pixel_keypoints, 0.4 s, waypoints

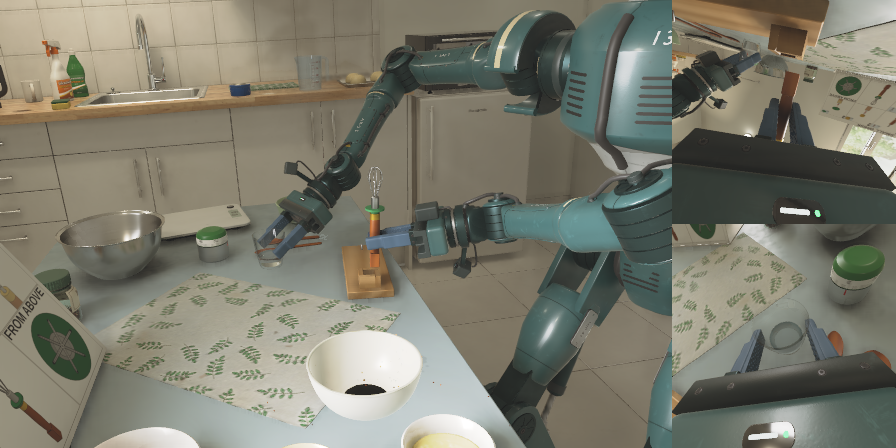R -125 43 1103, -67 71 -22, -54 -26 80, 57. L 65 27 944, -95 16 26, -20 33 -92, 16. Base. Camera 450, -5 -94 -34

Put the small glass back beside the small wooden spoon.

R477468500444540504428525497 L602513518531533526533526510
